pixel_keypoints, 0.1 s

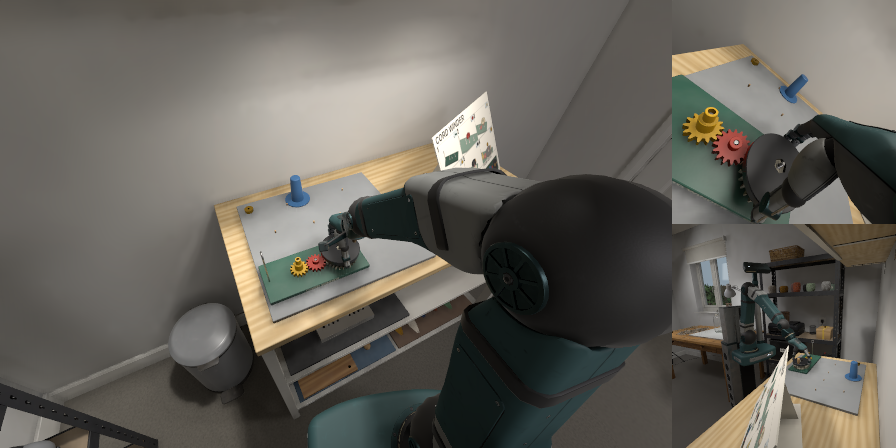R 10 61 733, 0 71 70, -30 -67 68, 96, tips 14 -8 124, 22 105 124, 4 105 125. Base. Camera 630, 0 -71 -71

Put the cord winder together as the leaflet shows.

R503485504509557511497514498t500521503i499489503m500492501 B500500500
